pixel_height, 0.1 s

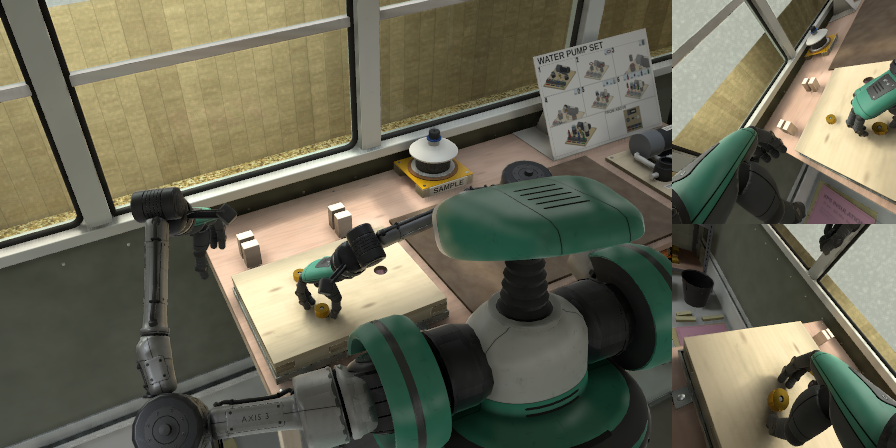R -79 881 883, 0 100 0, -83 0 56, 44, tips 16 17 124, 23 76 125, 6 76 125, -10 41 66, -21 39 60. L -271 721 864, 0 100 1, -16 1 -99, 70, tips 15 -4 124, 21 -89 126, 4 -90 125, -13 -90 122, -28 -92 108. Base. Camera 950, -3 60 80, 100 6 0

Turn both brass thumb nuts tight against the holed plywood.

R320307067500461500501t498500500i500500500m500500500r500500499l500500500 L211256229500500500501t500501500i500500500m500500500r500500500l500500500
